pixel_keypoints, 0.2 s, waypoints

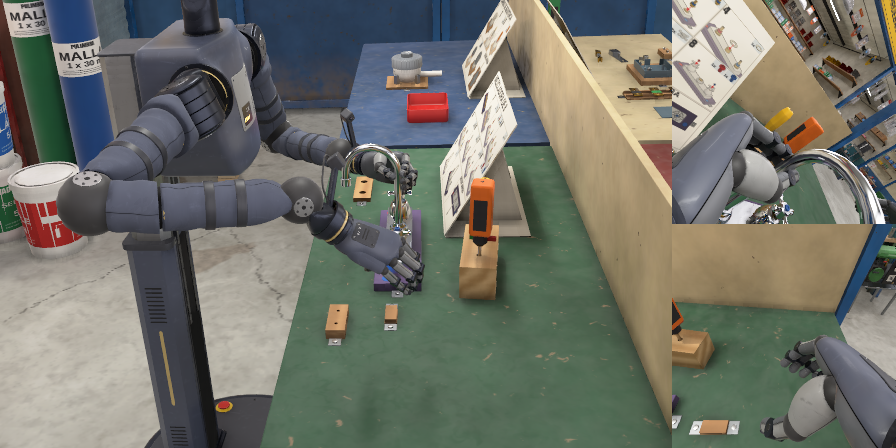R 93 76 1365, 25 57 78, 91 13 -39, 68, tips 15 5 124, 21 88 126, 4 88 125, -13 89 122, -27 89 109. L 132 -102 1709, 9 43 -90, -99 10 -5, 6, tips 16 -33 124, 22 -54 126, 3 -55 125, -13 -57 121, -27 -53 110. Base. Camera 838, -6 -90 -43

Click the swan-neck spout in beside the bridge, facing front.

R539506500529560500581572499t500500500i500501500m500501500r500500500l500501499 L553395499557425499566424499t502462481i497527486m501508496r500503499l498502500 B500500500
